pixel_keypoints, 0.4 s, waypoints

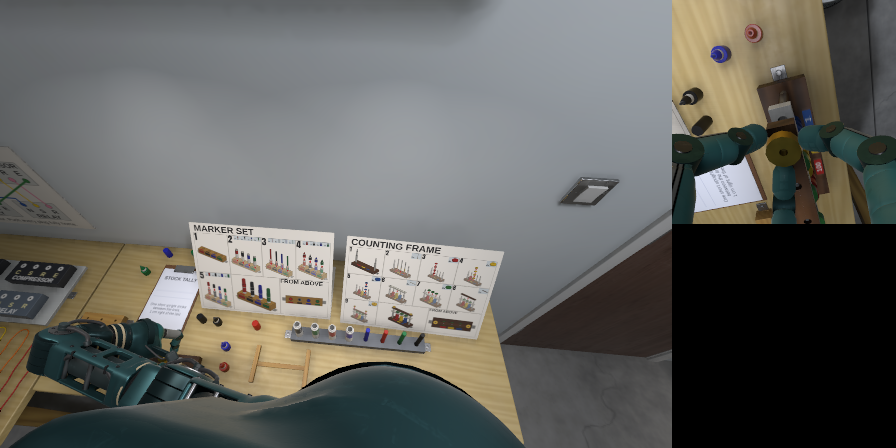R -416 318 706, 0 62 79, -76 51 -40, 28, tips 0 -24 152, 19 11 151, -19 11 151. Base. Head 25 52. Camera 1706, 0 -62 -79

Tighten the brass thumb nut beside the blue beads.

R301673499330678509324715488t500498500i503502501m498501501 B500500500 E499500
